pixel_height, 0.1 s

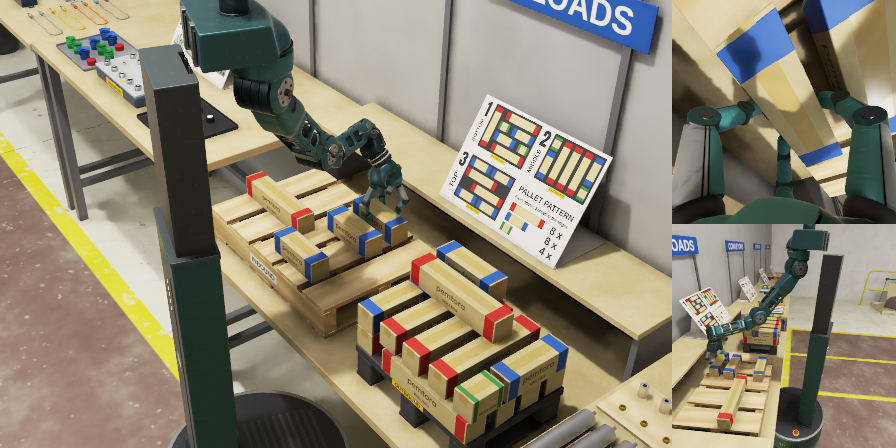R 128 1353 2057, 0 100 0, -91 0 42, 64, tips 0 -35 151, 44 25 153, -30 17 151. Base. Camera 1520, 0 56 83, 100 1 0

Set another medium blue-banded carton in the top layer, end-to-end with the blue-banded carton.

R383199200500500500484t500511497i471483493m516491494 B500500500
